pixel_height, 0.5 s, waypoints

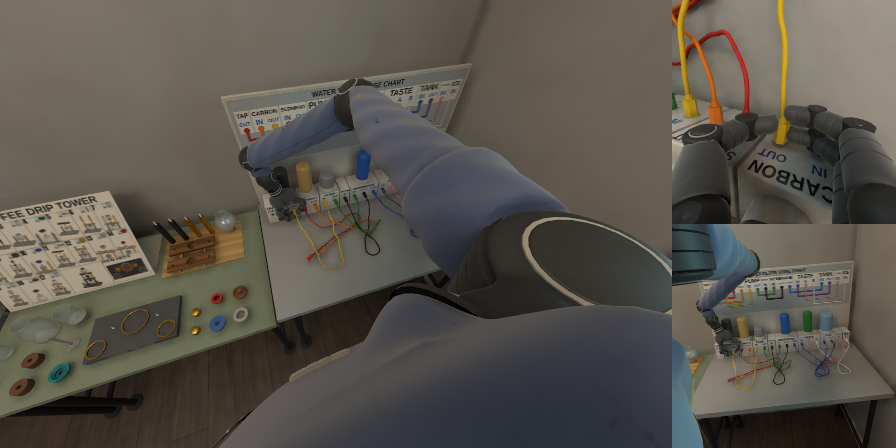R -194 848 721, 29 95 10, -88 31 -35, 7, tips 0 -18 159, 15 9 161, -15 14 161. Base. Head -34 52. Camera 902, 0 79 62, 100 0 0

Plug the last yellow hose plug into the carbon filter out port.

R294213055500501500493t500515491i500489493m500488493 B500500500
